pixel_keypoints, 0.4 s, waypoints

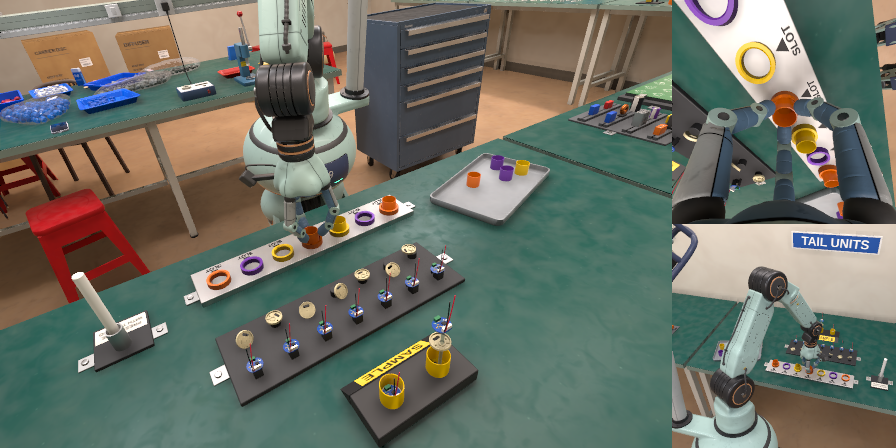R -48 10 684, 10 82 56, 49 -53 69, 25, tips 0 -19 147, 18 10 147, -18 11 147. Base. Camera 439, -9 -82 -57

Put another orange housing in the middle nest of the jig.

R463421503468515510477502495t500503499i496498499m504498498 B500500500
